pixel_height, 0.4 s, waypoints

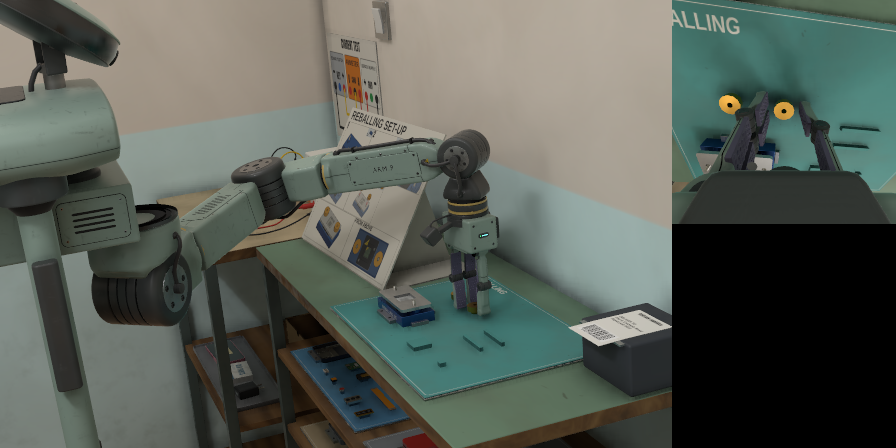R 164 610 1605, 0 100 0, 42 0 -91, 40. Camera 638, -3 27 96, 99 11 0

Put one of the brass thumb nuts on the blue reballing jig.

R474299028500500500481
